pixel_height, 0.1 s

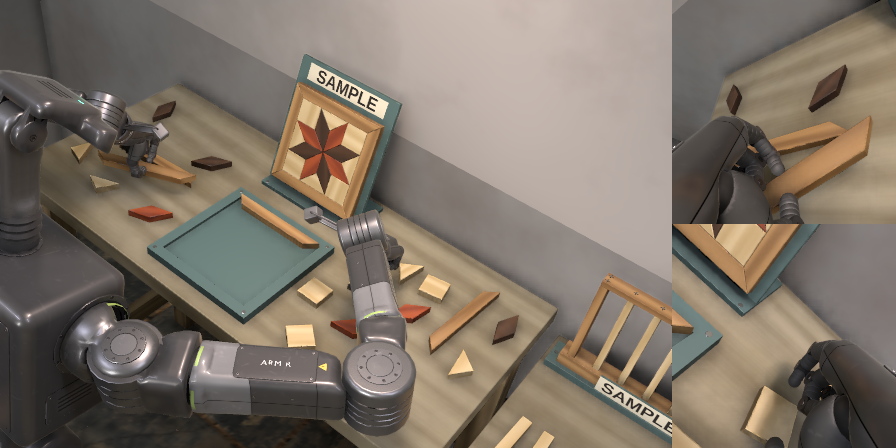R 160 1043 1015, -3 100 1, 49 0 87, 33, tips 15 14 109, 16 80 111, 6 44 74, -10 40 66, -21 39 59. L -287 1018 1246, 3 100 -1, -25 0 -97, 10, tips 18 -29 107, 18 -63 108, 6 -45 63, -10 -42 56, -22 -42 51. Base. Camera 1074, 7 67 74, 99 -10 0

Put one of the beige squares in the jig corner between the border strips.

R364274031500500500501t500500499i500500500m500499500r500501500l500499500 L151172057500486500490t499494497i501508496m500500500r500499499l501501501 B500500500
